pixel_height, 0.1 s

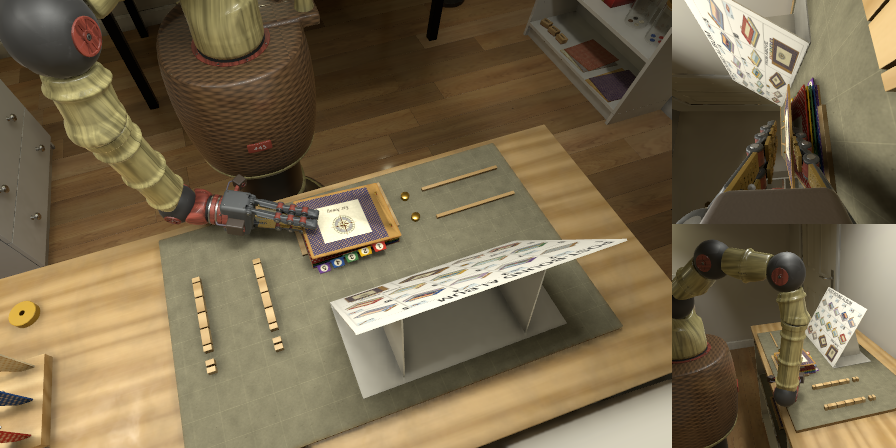R -89 764 468, 98 13 -12, -14 99 -5, 22. Base. Camera 831, -3 85 52, 100 4 0

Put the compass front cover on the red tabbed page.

R306223067500500500500 B500500500
